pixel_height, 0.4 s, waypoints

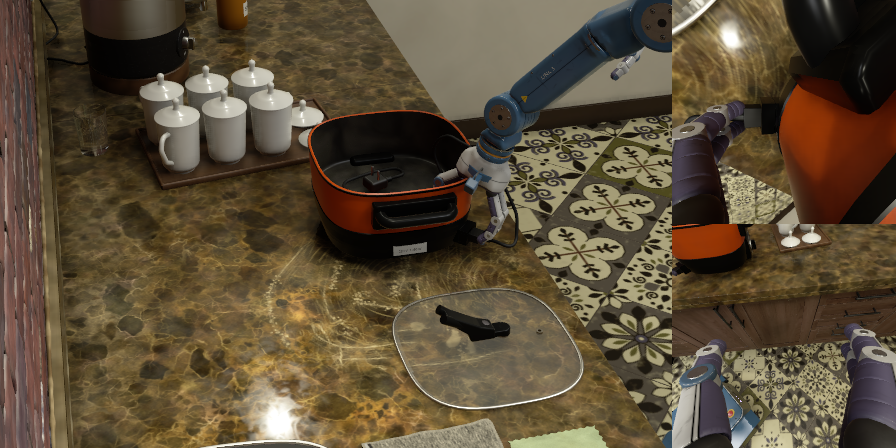R 542 994 2070, -78 61 -16, -19 1 98, 126, tips 0 -75 146, 12 74 147, -12 74 147. L 219 1094 1632, -29 95 9, -83 -29 47, 84, tips 0 50 145, 12 -50 147, -12 -52 147. Camera 1158, 0 56 83, 100 0 0

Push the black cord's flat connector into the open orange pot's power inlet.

R601057163500500500500 L460224054499501500431t500478495i500519497m500520497
